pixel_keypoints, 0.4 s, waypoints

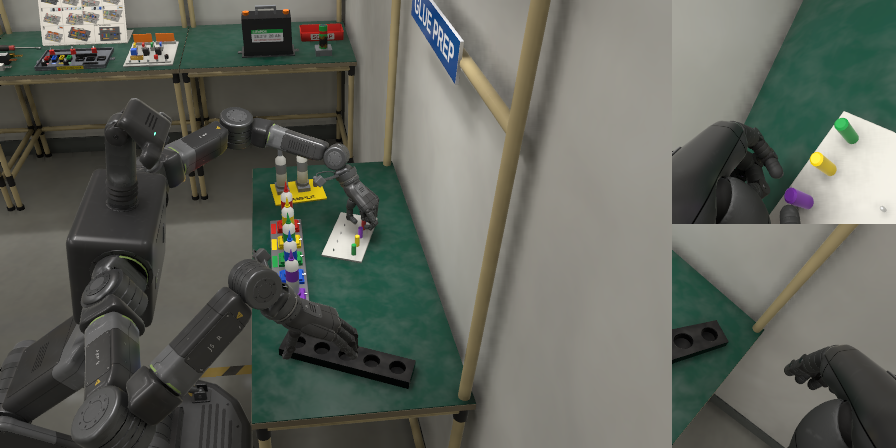R -33 233 1154, 0 80 60, 98 -12 16, 96, tips 15 -12 123, 21 106 124, 4 106 125, -13 107 122, -28 104 102. L 75 8 1837, 0 80 60, -79 -37 50, 15, tips 18 -26 107, 18 -68 108, 6 -43 74, -10 -40 66, -22 -39 60. Base. Camera 1898, 0 -80 -60

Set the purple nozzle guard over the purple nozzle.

R480615500 L525462507518507508530516506t500500500i500500500m500500500r500500500l500500500 B500500500
